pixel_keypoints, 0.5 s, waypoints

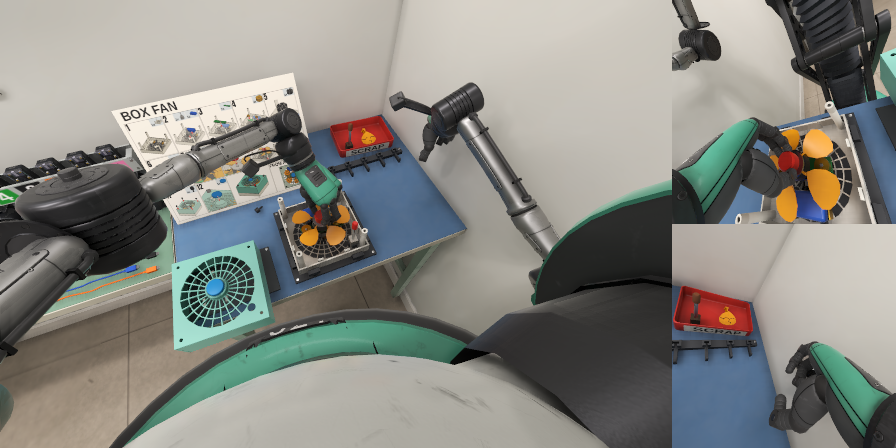R 224 -187 656, -1 50 86, 36 -81 47, 20, tips 17 22 106, 17 72 108, 6 43 75, -10 40 66, -21 39 60. L -39 -24 635, 1 51 86, -73 -58 35, 23, tips 16 -28 124, 24 -66 125, 6 -67 125, -10 -43 56, -22 -41 51. Base. Head -15 59. Camera 1434, 0 -51 -86

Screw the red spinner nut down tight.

R604326500584399497588380502t500500500i500500500m500500499r500500499l499500499 L480437499479479496488489503t500492498i499505499m500505498r500500500l500500500 B500500500
